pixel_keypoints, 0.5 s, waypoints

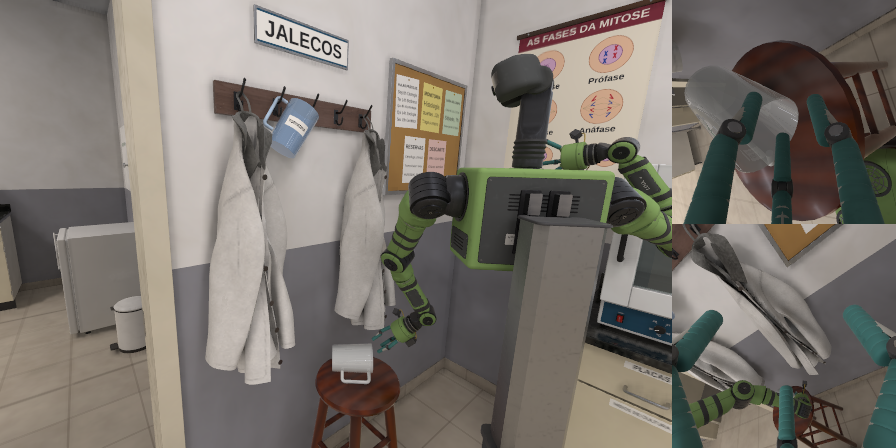R 668 -210 1037, -63 0 78, 78 -4 63, 102. L 171 473 1196, -70 62 36, 63 29 72, 45. Camera 1466, 3 -98 -19

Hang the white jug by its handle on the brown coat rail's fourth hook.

R737398500685405497700409503 L550661509531682509522683509
